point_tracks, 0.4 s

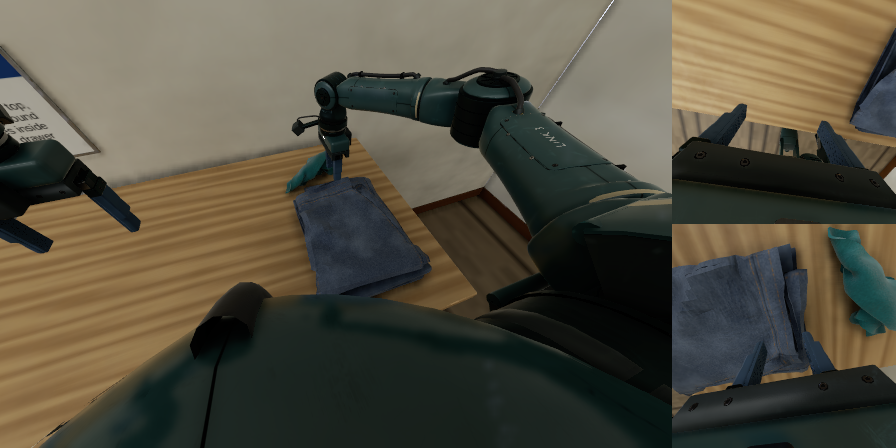R -7 -157 646, 0 61 79, -34 -74 58, 50. L -349 11 313, 0 62 78, 94 -26 20, 100. Base. Head -20 52. Camera 1396, 0 -62 -79
0: (331.9, 129.4, 0.552)
1: (336.9, 176.2, 0.626)
2: (328.6, 161.5, 0.667)
10: (-22.1, 158.2, 0.219)
11: (133.4, 220.1, 0.325)
12: (33.0, 242.7, 0.301)
base: (0.000, 0.000, 0.000)
head: (-0.350, 0.907)

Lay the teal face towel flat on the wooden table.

0: (351.3, 130.7, 0.525)
1: (353.9, 179.4, 0.599)
2: (344.2, 163.9, 0.640)
10: (-21.7, 158.2, 0.219)
11: (133.5, 220.1, 0.325)
12: (33.1, 242.6, 0.301)
